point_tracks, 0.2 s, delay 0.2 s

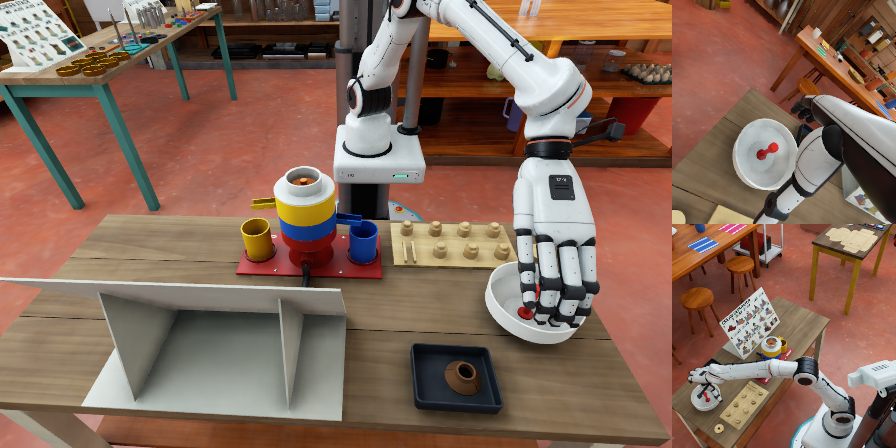R 352 81 619, 2 75 66, -7 66 -75, 136, tips 21 -42 159, 30 174 158, 5 175 159, -18 175 155, -41 171 126. Camera 1328, -2 -76 -65
0: (565.2, 216.4, 0.541)
1: (522.7, 238.4, 0.678)
2: (555.1, 306.7, 0.561)
3: (0.021, -0.042, 0.159)
4: (0.030, 0.174, 0.158)
5: (0.005, 0.175, 0.159)
6: (-0.018, 0.175, 0.155)
7: (-0.041, 0.171, 0.126)

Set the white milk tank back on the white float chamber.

0: (572.0, 219.7, 0.540)
1: (528.4, 241.5, 0.677)
2: (562.5, 310.2, 0.559)
6: (-0.018, 0.175, 0.154)
7: (-0.042, 0.170, 0.127)
